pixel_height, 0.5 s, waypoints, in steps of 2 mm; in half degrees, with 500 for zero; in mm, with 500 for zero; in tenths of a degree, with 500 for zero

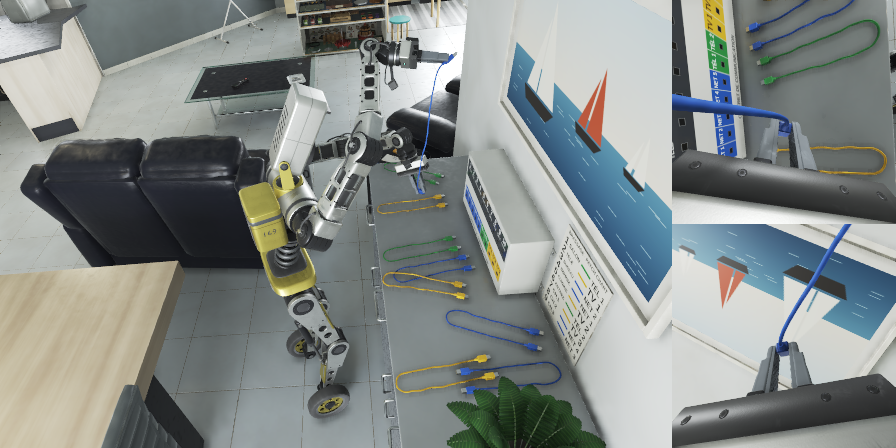R 254 489 1193, 97 9 -24, 14 60 79, 15. L 216 1006 1266, 31 89 -34, -87 41 28, 15. Base. Camera 2114, -7 67 74, 99 10 0

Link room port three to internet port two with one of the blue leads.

R443102753523496520485 L422184559544544472486 B500500500
